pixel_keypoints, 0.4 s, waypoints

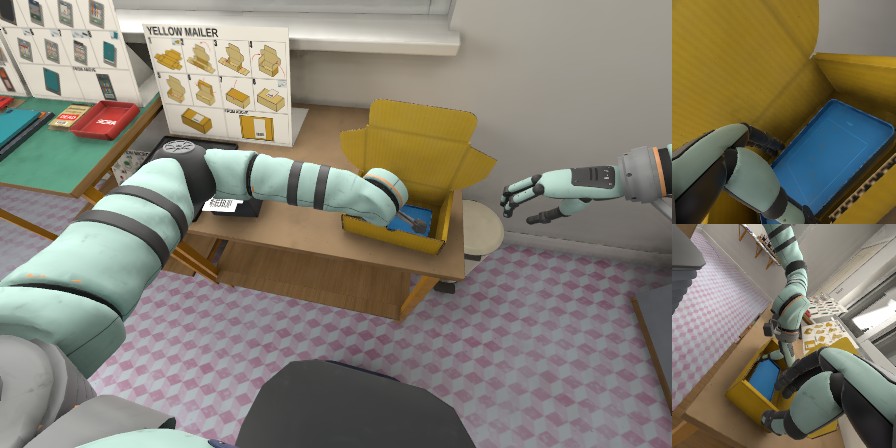R 294 -15 403, -10 45 89, -91 -40 10, 24, tips 12 21 104, 18 57 105, 3 58 105. L 121 -28 592, 6 51 86, -33 82 -46, 81, tips 13 9 104, 17 -87 105, 3 -89 105. Base. Head 14 45. Camera 1242, -6 -51 -86

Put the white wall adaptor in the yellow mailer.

Rt500500500i500500500m500501501 L557429495546505498555457493t500501500i500498500m500500500 B500500500 E499500
